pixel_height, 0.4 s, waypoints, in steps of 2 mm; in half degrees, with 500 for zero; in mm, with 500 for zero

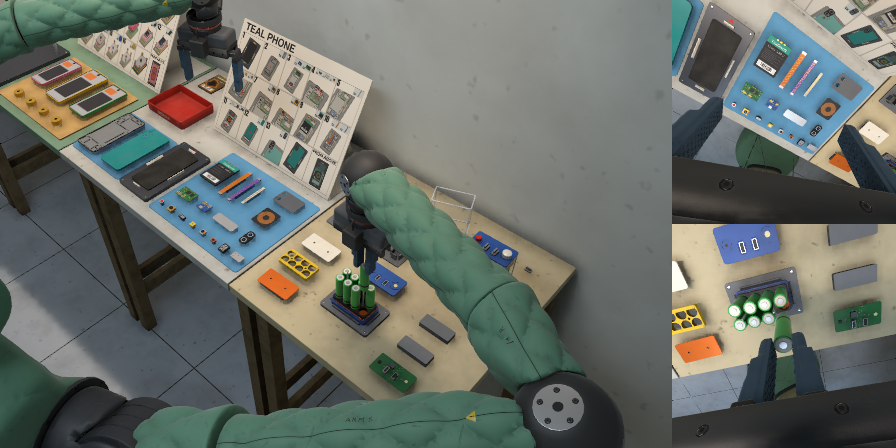R 52 906 799, 1 100 0, 74 0 -68, 17. L -262 787 1218, 0 100 0, 93 0 -37, 110. Camera 1882, 0 71 70, 100 0 0

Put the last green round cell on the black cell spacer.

R363270478500500500494 L213078548
